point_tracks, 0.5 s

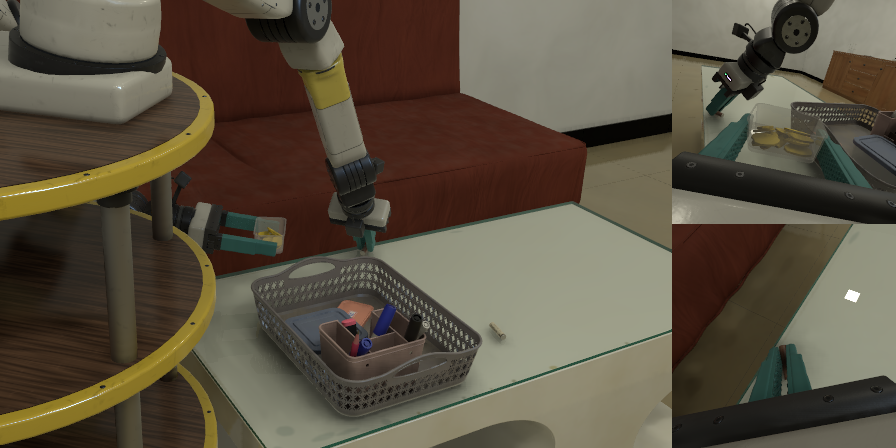R 61 39 1700, 13 52 85, 95 17 -25, 9. L -117 25 1511, 98 16 9, 2 41 -91, 80. Camera 741, 5 -91 -41
0: (358.6, 210.9, 1.599)
1: (358.2, 240.9, 1.704)
2: (372.0, 243.4, 1.697)
10: (203.8, 225.9, 1.499)
11: (268.5, 248.8, 1.465)
12: (271.4, 225.4, 1.556)

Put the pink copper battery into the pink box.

0: (357.5, 201.3, 1.589)
1: (359.4, 232.4, 1.693)
2: (369.0, 234.1, 1.688)
10: (203.9, 225.9, 1.499)
11: (268.8, 246.6, 1.473)
12: (271.3, 227.3, 1.548)
